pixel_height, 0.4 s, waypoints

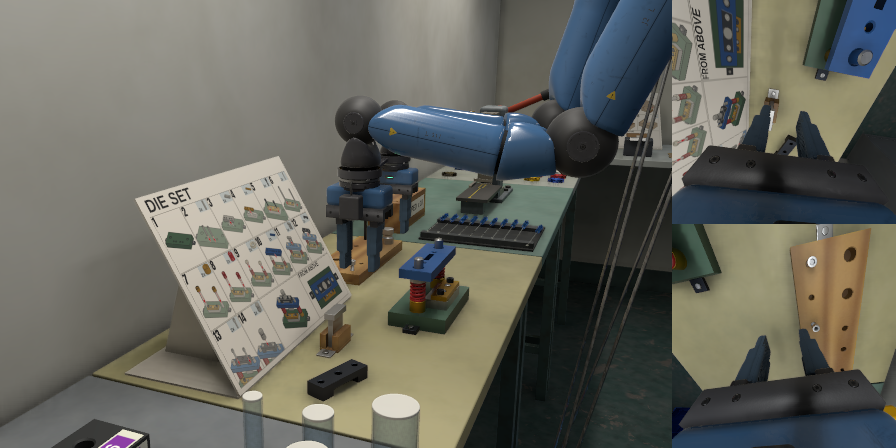R 118 348 1361, 0 100 0, -92 0 40, 42. L 37 319 1019, 1 100 0, 92 -1 -40, 38. Base. Camera 450, 0 25 97, 100 0 0

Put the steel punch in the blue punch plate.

R391225102 L335290091500500501500 B500500500
